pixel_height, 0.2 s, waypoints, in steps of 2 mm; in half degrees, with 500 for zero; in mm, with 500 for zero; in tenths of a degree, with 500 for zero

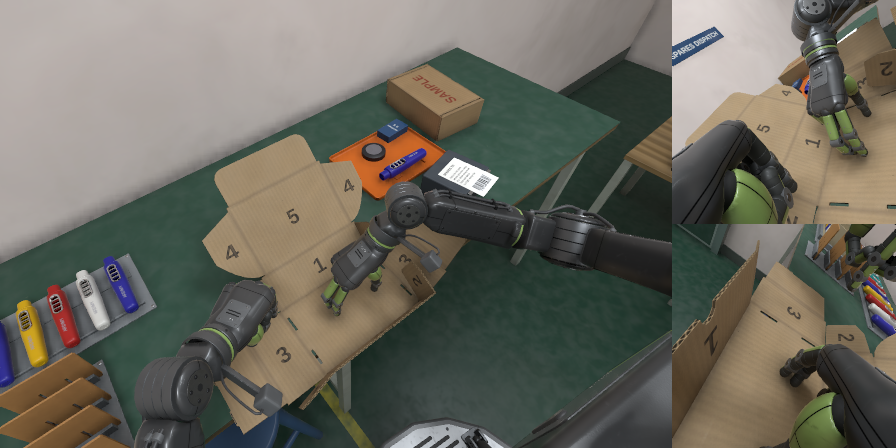R 19 678 376, 0 100 1, -87 0 -49, 74, tips 15 4 125, 24 95 125, 6 91 124, -10 41 61, -21 40 56. L -126 583 295, 10 92 39, -34 40 -85, 0, tips 21 -44 80, 17 -47 124, 7 -43 75, -10 -40 66, -22 -39 60. Base. Camera 1445, -2 77 64, 100 3 0

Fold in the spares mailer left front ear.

R357297379500500499508t500495499i500500500m500504501r500500501l500500501 L261340433508499496500t501499500i500498501m500500500r500500500l500500501 B500500500
